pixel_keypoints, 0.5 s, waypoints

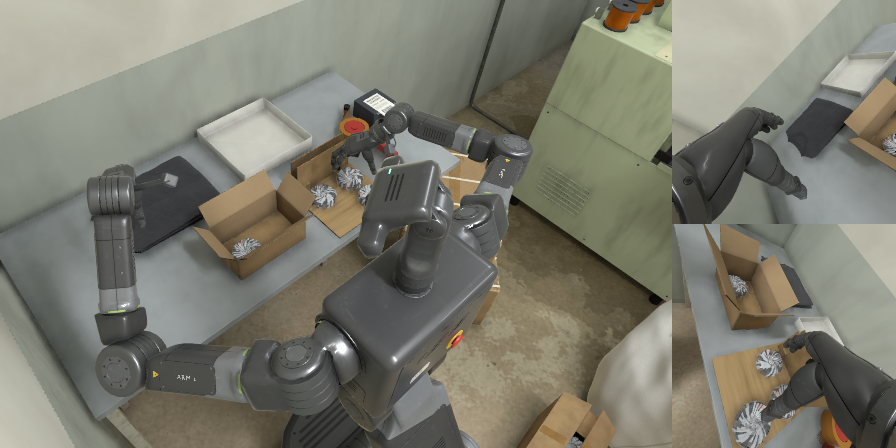R 55 -163 1487, -5 63 78, -99 -11 3, 96, tips 15 -12 123, 24 106 124, 7 106 125, -10 40 66, -22 39 60. L -438 -53 1095, -10 46 88, 36 84 -40, 96, tips 15 12 123, 21 -106 124, 4 -106 125, -13 -107 122, -28 -104 102. Base. Camera 2049, 5 -62 -78

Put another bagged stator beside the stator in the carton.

R543383558557428555520423555t500499500i500500500m500500500r500500500l501500499 L285418500306496500295431500 B500500500
